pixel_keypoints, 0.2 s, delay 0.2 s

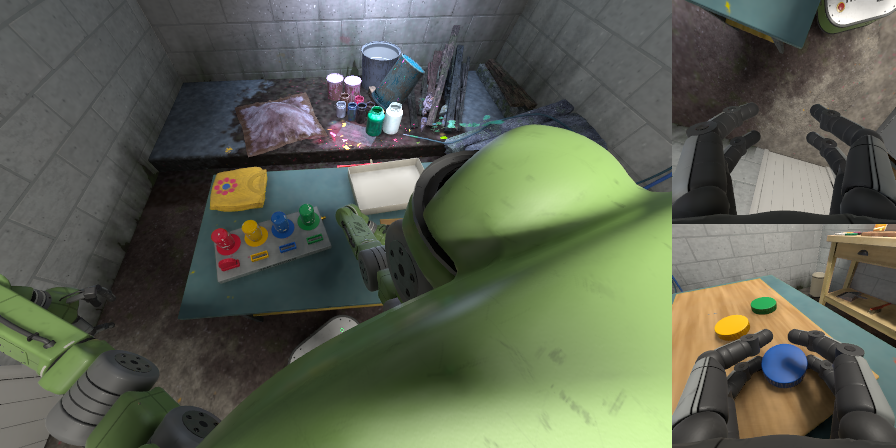R 259 102 823, 85 51 11, -42 79 -45, 15, tips 19 -19 143, 18 12 141, -18 33 146, -18 -32 146. L -628 243 601, 0 48 88, 39 81 -44, 57, tips 19 36 147, 18 -37 147, -18 -37 147, -18 36 147. Base. Head -37 60. Camera 801, 0 -49 -87

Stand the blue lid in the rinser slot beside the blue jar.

R541515494570529504566551489t500489504i500518506m500497501r500502501 L217623500266653503268615497t500501500i500500500m500500500r500501500 B500500500
